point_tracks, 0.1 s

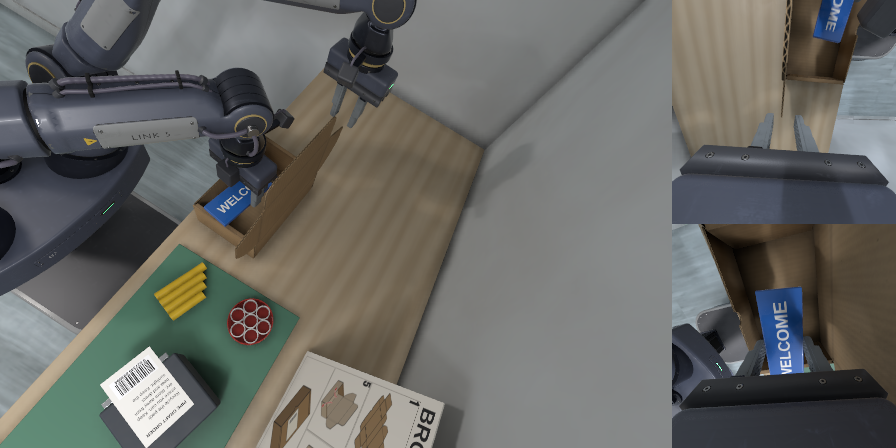R -180 -66 616, -25 41 88, 77 64 -8, 54. L 16 -211 611, -26 43 86, -82 -56 3, 29. Base. Camera 1461, 24 -41 -88
0: (242.3, 151.2, 0.510)
1: (228.5, 177.0, 0.618)
2: (256.8, 200.9, 0.613)
10: (364.5, 59.1, 0.508)
11: (332.9, 106.7, 0.612)
12: (353.8, 120.7, 0.610)
base: (0.000, 0.000, 0.000)

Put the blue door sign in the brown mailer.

0: (259.2, 138.7, 0.530)
1: (244.4, 168.2, 0.637)
2: (270.3, 186.2, 0.635)
10: (364.4, 59.1, 0.508)
11: (332.9, 106.7, 0.612)
12: (353.8, 120.7, 0.610)
